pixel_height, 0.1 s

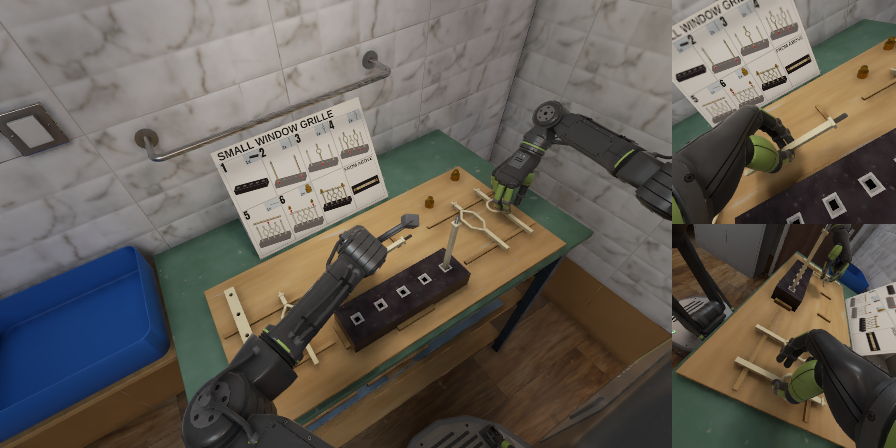R 395 667 624, 7 99 -15, -87 -1 -49, 27, tips 15 26 124, 24 68 126, 6 67 125, -10 40 66, -21 39 60. L 20 633 455, 26 96 11, 42 -1 -91, 5, tips 15 -36 124, 24 -56 125, 6 -56 125, -11 -43 56, -22 -42 51. Base. Camera 731, -7 74 66, 100 10 0

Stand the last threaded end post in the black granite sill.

R510203064500500500499t500499500i500499500m500499500r500500499l499500499 L367256117508501483495t502482494i498509496m499507497r500500500l500500500 B500500500
